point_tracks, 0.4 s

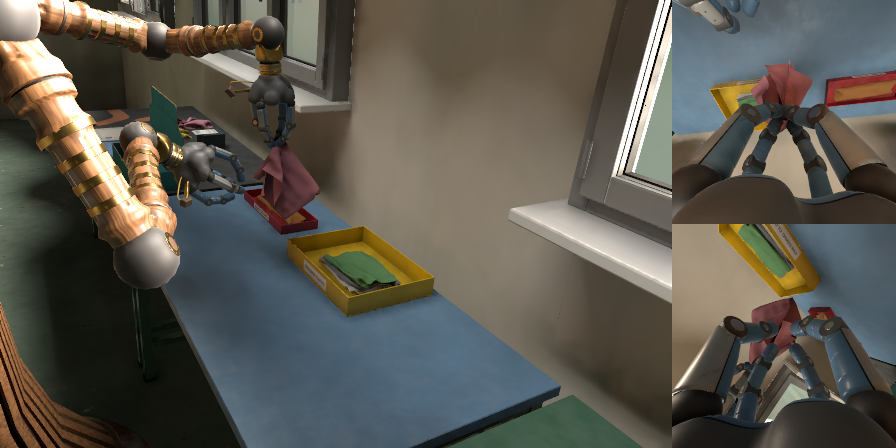R -268 -100 1470, 64 33 69, -58 -38 72, 31, tips 0 -25 179, 26 0 179, 0 25 179, -25 0 179. L -171 -230 1543, 0 90 43, -92 -17 36, 4, tips 0 10 180, 13 -2 180, -1 -14 178, -17 -1 178. Base. Camera 808, 6 -91 -40
0: (195.6, 167.0, 1.387)
1: (237.4, 188.3, 1.451)
2: (228.6, 181.9, 1.488)
3: (0.000, -0.025, 0.179)
4: (0.026, 0.000, 0.179)
5: (0.000, 0.025, 0.179)
6: (-0.025, 0.000, 0.179)
10: (270.6, 95.9, 1.491)
11: (269.1, 139.0, 1.547)
12: (276.9, 140.0, 1.538)
13: (0.000, 0.010, 0.180)
14: (0.013, -0.002, 0.180)
15: (-0.001, -0.014, 0.178)
16: (-0.017, -0.001, 0.178)
base: (0.000, 0.000, 0.000)

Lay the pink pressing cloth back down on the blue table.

0: (193.8, 164.8, 1.414)
1: (236.0, 185.2, 1.474)
2: (229.9, 175.6, 1.511)
3: (0.000, -0.026, 0.179)
4: (0.027, 0.000, 0.179)
5: (0.000, 0.026, 0.179)
10: (270.6, 95.9, 1.491)
11: (269.8, 139.0, 1.547)
12: (276.1, 139.9, 1.540)
13: (0.000, 0.002, 0.175)
14: (-0.003, 0.000, 0.171)
15: (0.000, -0.004, 0.172)
16: (-0.007, 0.000, 0.173)
